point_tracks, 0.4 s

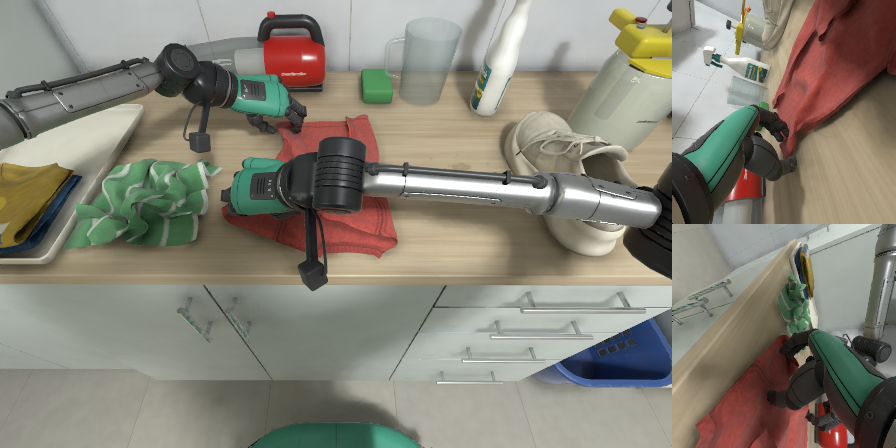R -108 -25 512, -3 8 100, -100 -9 -3, 62, tips 15 8 124, 24 85 125, 6 85 125, -10 40 66, -22 39 59. L -106 -193 640, 11 13 98, -99 14 10, 32, tips 15 -23 124, 24 -70 125, 6 -70 125, -10 -40 66, -22 -39 59. Base. Head 0 46. Camera 1292, 0 -60 -80
0: (249.9, 194.4, 0.393)
1: (292.9, 209.5, 0.513)
2: (241.6, 205.0, 0.511)
3: (0.015, 0.008, 0.124)
4: (0.024, 0.085, 0.125)
5: (0.006, 0.085, 0.125)
6: (-0.010, 0.040, 0.066)
7: (-0.022, 0.039, 0.059)
10: (261.0, 94.7, 0.522)
11: (269.0, 128.6, 0.643)
12: (294.3, 124.1, 0.638)
13: (0.015, -0.023, 0.124)
14: (0.024, -0.070, 0.125)
15: (0.006, -0.070, 0.125)
16: (-0.010, -0.040, 0.066)
17: (-0.022, -0.039, 0.059)
base: (0.000, 0.000, 0.000)
head: (0.001, 0.801)

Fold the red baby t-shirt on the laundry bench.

0: (241.2, 193.5, 0.393)
1: (292.0, 209.0, 0.514)
2: (230.9, 204.3, 0.512)
3: (0.015, -0.002, 0.124)
4: (0.024, 0.096, 0.125)
5: (0.006, 0.096, 0.125)
6: (-0.010, 0.040, 0.065)
7: (-0.021, 0.040, 0.059)
10: (261.0, 95.5, 0.523)
11: (268.7, 129.5, 0.644)
12: (294.8, 124.8, 0.638)
13: (0.018, -0.022, 0.124)
17: (-0.021, -0.039, 0.058)
